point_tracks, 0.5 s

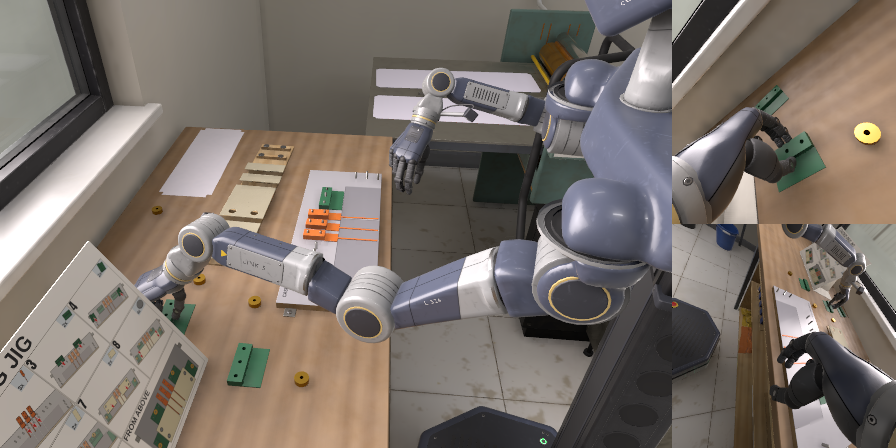R 181 -98 1235, 0 80 59, -59 48 -65, 36, tips 16 21 125, 24 72 126, 6 72 125, -10 40 66, -21 39 59. L -332 174 1002, -1 80 60, 100 5 -5, 21, tips 15 -28 124, 23 -64 125, 6 -64 124, -10 -40 64, -21 -39 58. Base. Camera 1578, 1 -80 -60
0: (415.3, 137.2, 1.164)
1: (416.2, 177.4, 1.254)
2: (404.7, 187.4, 1.217)
3: (0.016, 0.021, 0.125)
4: (0.024, 0.072, 0.126)
5: (0.006, 0.072, 0.125)
6: (-0.010, 0.040, 0.066)
7: (-0.021, 0.039, 0.059)
10: (151.7, 266.0, 0.931)
11: (174.8, 313.0, 1.001)
12: (154.1, 311.8, 1.003)
13: (0.015, -0.028, 0.124)
14: (0.023, -0.064, 0.125)
15: (0.006, -0.064, 0.124)
16: (-0.010, -0.040, 0.064)
17: (-0.021, -0.039, 0.058)
base: (0.000, 0.000, 0.000)

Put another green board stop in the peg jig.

0: (415.3, 137.2, 1.164)
1: (416.3, 177.4, 1.254)
2: (404.7, 187.4, 1.217)
3: (0.015, 0.021, 0.124)
4: (0.024, 0.073, 0.126)
10: (154.7, 235.3, 0.901)
11: (174.3, 285.7, 0.972)
12: (160.7, 285.0, 0.973)
13: (0.017, -0.047, 0.118)
14: (0.022, -0.054, 0.122)
15: (0.006, -0.054, 0.122)
16: (-0.010, -0.040, 0.060)
17: (-0.021, -0.039, 0.054)
